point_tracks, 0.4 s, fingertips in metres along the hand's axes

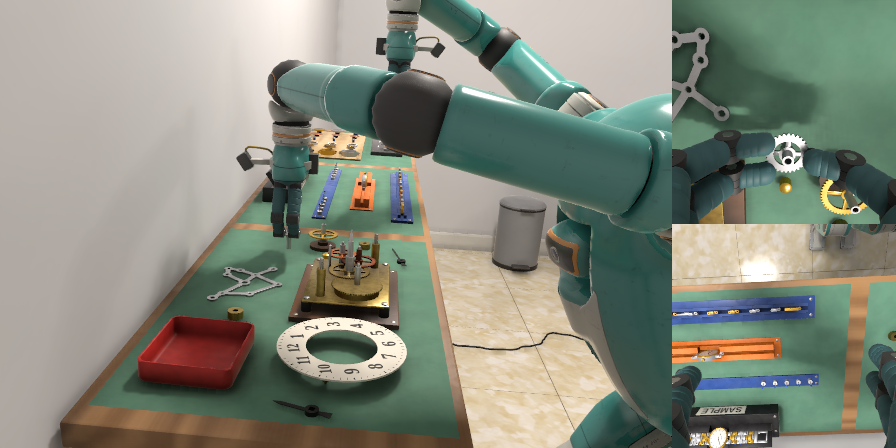R 116 -223 1224, -5 95 30, -8 29 -95, 126, tips 0 -75 146, 12 74 147, -12 74 147. L -74 17 1001, -4 96 29, 8 -29 95, 18, tips 0 22 130, 12 -14 130, -12 -13 131. Base. Camera 355, 5 -95 -30
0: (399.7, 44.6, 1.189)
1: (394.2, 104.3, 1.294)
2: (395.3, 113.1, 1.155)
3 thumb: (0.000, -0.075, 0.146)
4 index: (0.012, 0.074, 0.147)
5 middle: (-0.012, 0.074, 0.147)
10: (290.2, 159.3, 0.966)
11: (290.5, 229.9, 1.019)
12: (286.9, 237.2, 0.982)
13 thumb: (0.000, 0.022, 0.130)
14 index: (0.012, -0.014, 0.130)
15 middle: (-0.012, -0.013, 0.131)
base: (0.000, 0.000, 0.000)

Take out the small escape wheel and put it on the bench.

0: (399.7, 44.5, 1.189)
1: (394.3, 104.3, 1.294)
2: (395.4, 113.1, 1.154)
10: (289.4, 169.3, 0.973)
11: (288.4, 240.2, 1.019)
12: (286.2, 244.9, 0.997)
13 thumb: (0.000, 0.018, 0.128)
14 index: (0.012, -0.011, 0.129)
15 middle: (-0.012, -0.009, 0.129)
